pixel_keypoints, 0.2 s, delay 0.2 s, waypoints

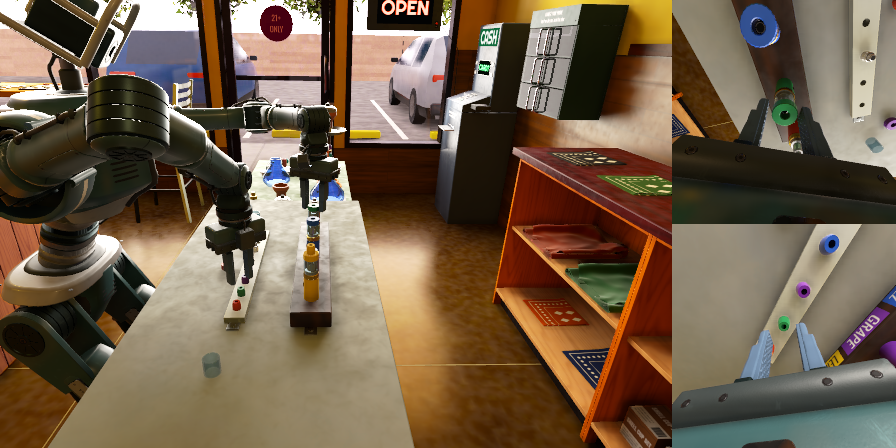R -200 106 866, -2 92 39, 74 -26 63, 31. L -55 -47 1034, -2 92 40, -90 -19 40, 37. Base. Camera 506, 2 -92 -40

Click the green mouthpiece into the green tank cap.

L477400500465473476489467524 B501500500
